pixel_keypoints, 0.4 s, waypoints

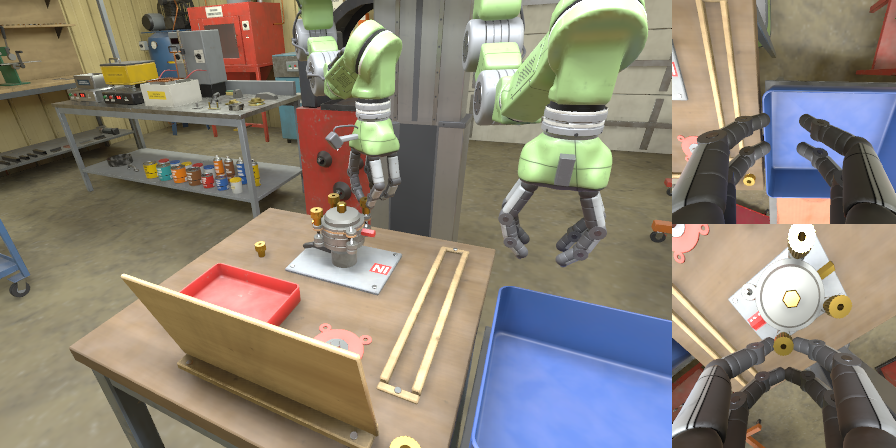R 73 -53 718, 5 88 47, -48 -39 79, 16, tips 19 -16 146, 18 16 147, -18 6 143, -18 -5 143. L 273 28 493, 5 88 47, 89 17 -42, 32, tips 18 24 146, 18 -24 146, -18 -24 146, -18 24 146. Base. Camera 1251, -5 -88 -47

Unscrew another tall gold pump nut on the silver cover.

R528364514535455530524455495t499510496i500485494m500497498r500503498 L725400500i500500500m500500500r500500500 B500500500
